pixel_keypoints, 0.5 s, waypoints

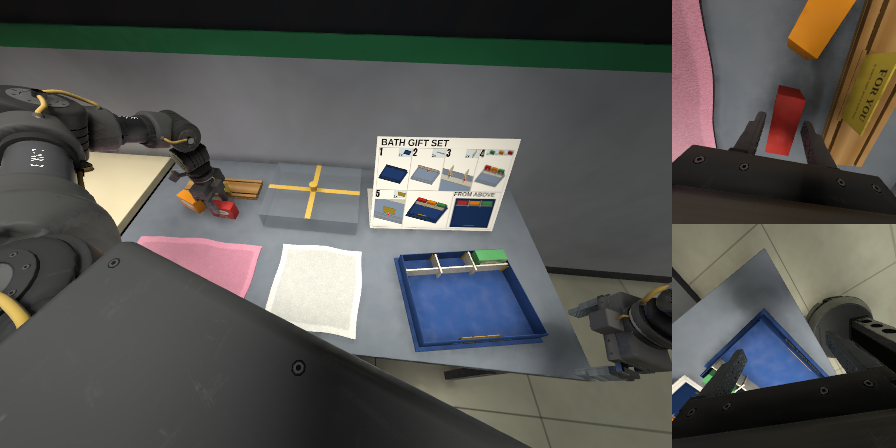R 487 233 471, 0 58 81, -42 74 -53, 110. L -403 -68 824, 0 58 81, 19 -80 57, 50. Base. Head 25 54. Camera 684, 0 -58 -81

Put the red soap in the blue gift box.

R806652500 L369431500388461494380478507 B500500500
